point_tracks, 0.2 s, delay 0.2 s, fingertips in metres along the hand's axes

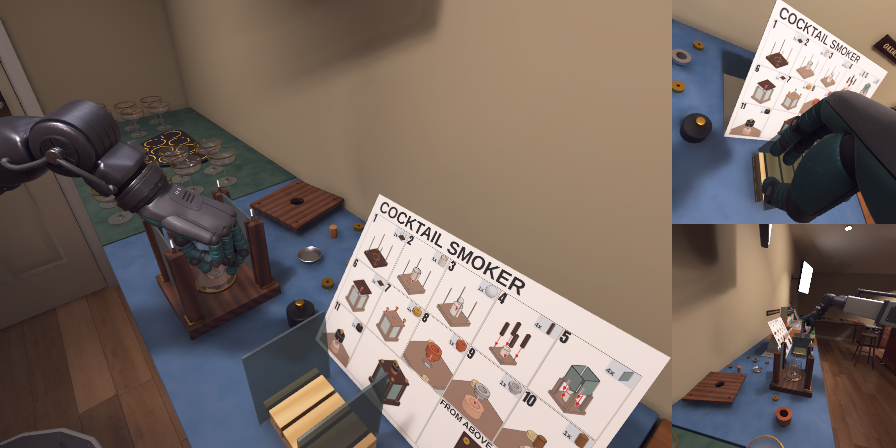R -168 57 556, 3 83 56, 100 -6 4, 21, tips 15 30 122, 24 65 123, 6 66 123, -9 31 79, -18 32 70. Base. Camera 1457, -2 -83 -56
0: (198.8, 189.0, 0.489)
1: (203.2, 263.7, 0.555)
2: (232.0, 261.8, 0.557)
3 thumb: (0.015, 0.030, 0.122)
4 index: (0.024, 0.065, 0.123)
5 middle: (0.006, 0.066, 0.123)
6 ring: (-0.009, 0.031, 0.079)
7 little: (-0.018, 0.032, 0.070)
base: (0.000, 0.000, 0.000)

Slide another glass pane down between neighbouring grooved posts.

0: (246.4, 225.3, 0.437)
1: (246.0, 299.4, 0.508)
2: (275.6, 303.9, 0.500)
3 thumb: (0.015, 0.029, 0.122)
5 middle: (0.006, 0.066, 0.122)
6 ring: (-0.009, 0.031, 0.078)
7 little: (-0.018, 0.032, 0.071)
